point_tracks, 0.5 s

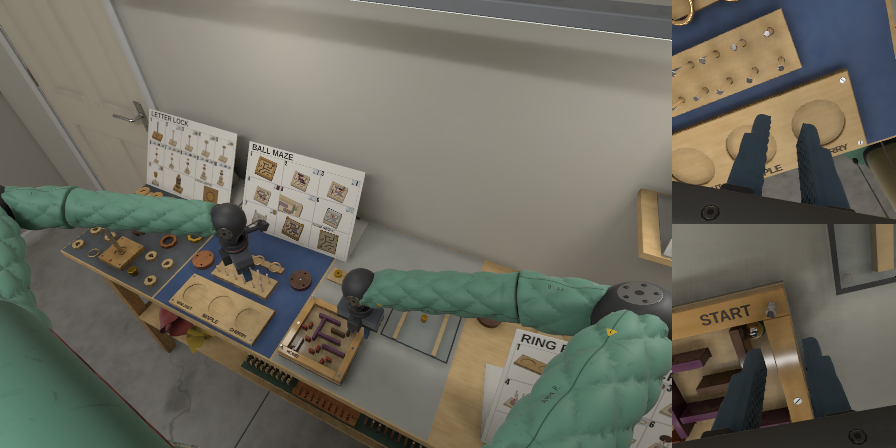R 65 288 1020, 4 69 73, 89 31 -34, 29. L -248 136 1048, 4 68 73, 47 63 -62, 22. Base. Camera 989, -4 -68 -73
0: (359.4, 306.4, 0.932)
1: (351.0, 326.2, 1.028)
2: (367.4, 333.5, 1.011)
10: (235.3, 244.2, 0.960)
11: (247.7, 277.6, 1.035)
12: (242.8, 266.8, 1.061)
base: (0.000, 0.000, 0.000)

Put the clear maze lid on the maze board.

0: (355.1, 289.3, 0.922)
1: (346.9, 310.9, 1.017)
2: (363.5, 318.0, 1.000)
10: (235.1, 244.2, 0.961)
11: (247.5, 277.5, 1.035)
12: (242.6, 266.8, 1.061)
base: (0.000, 0.000, 0.001)
